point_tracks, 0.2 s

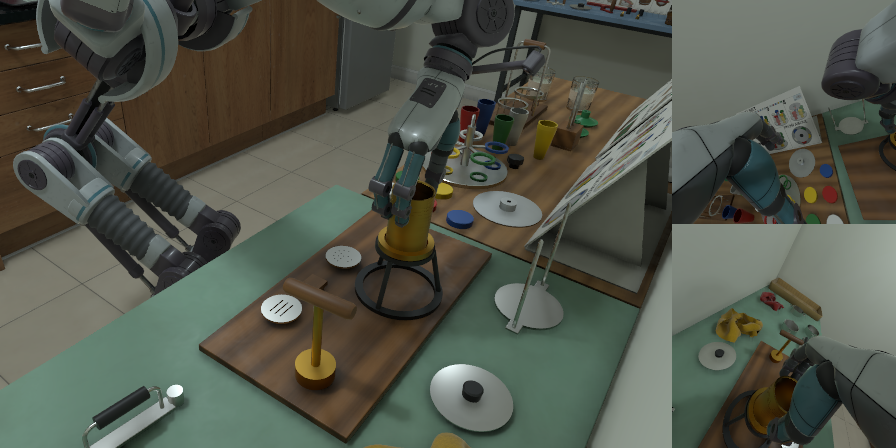R 108 -37 756, -6 83 55, -64 39 -66, 70, tips 21 13 153, 34 103 155, 9 103 154. L 167 -334 918, -6 84 55, -97 -18 17, 119, tips 22 14 152, 30 -130 154, 6 -130 154. Camera 556, 6 -84 -55
0: (426.2, 115.2, 0.690)
1: (429.6, 185.4, 0.786)
2: (394.4, 208.6, 0.727)
3: (0.021, 0.013, 0.153)
4: (0.034, 0.103, 0.155)
5: (0.009, 0.103, 0.154)
10: (446.5, -54.6, 0.853)
11: (393.6, 19.9, 0.930)
12: (476.1, 29.7, 0.906)
13: (0.022, 0.014, 0.152)
14: (0.030, -0.130, 0.154)
15: (0.006, -0.130, 0.154)

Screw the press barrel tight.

0: (425.7, 114.4, 0.689)
1: (416.3, 181.1, 0.792)
2: (407.4, 212.0, 0.720)
4: (0.033, 0.102, 0.155)
10: (446.0, -54.9, 0.853)
11: (393.1, 19.6, 0.930)
12: (475.7, 29.4, 0.906)
